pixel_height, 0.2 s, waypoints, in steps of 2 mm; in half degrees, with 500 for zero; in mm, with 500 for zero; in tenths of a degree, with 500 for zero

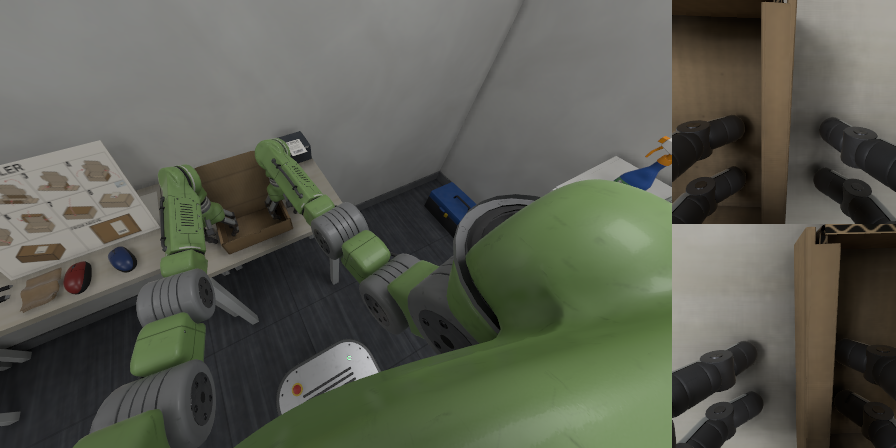R -176 675 516, -2 100 1, -90 -1 -44, 45, tips 18 -24 146, 18 38 145, -18 41 146, -18 -22 146. L -385 676 416, 1 100 2, -89 2 -46, 45, tips 18 29 146, 18 -32 145, -18 -32 145, -18 28 146. Base. Camera 1472, 0 83 56, 100 0 0

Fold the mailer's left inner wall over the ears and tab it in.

R286210396500500500554t500481501i500540496m500536496r500479500 L223233396499500500551t500516501i500462498m500463498r500517500 B500500500
